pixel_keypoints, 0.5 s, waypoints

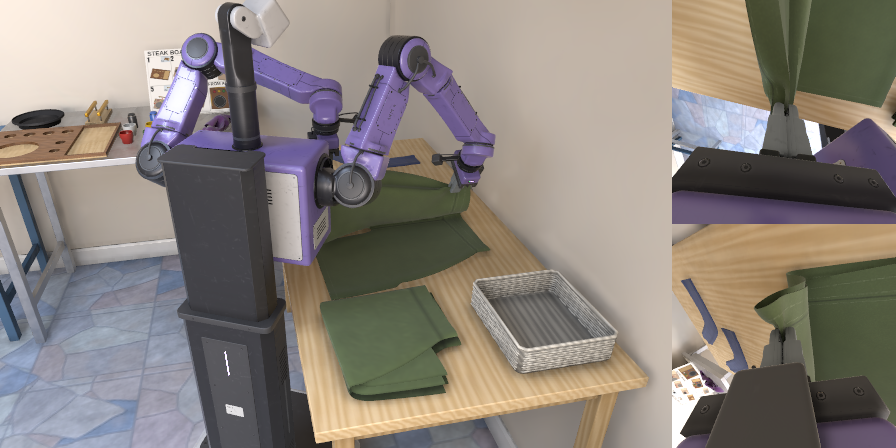R 342 -107 1564, -9 45 89, 17 89 -43, 6. L -25 -137 1427, -1 79 62, 19 61 -77, 4. Base. Camera 815, -2 -87 -49

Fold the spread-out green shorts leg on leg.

R630409500616439499618447501 L489360500490425498489416502 B500500500
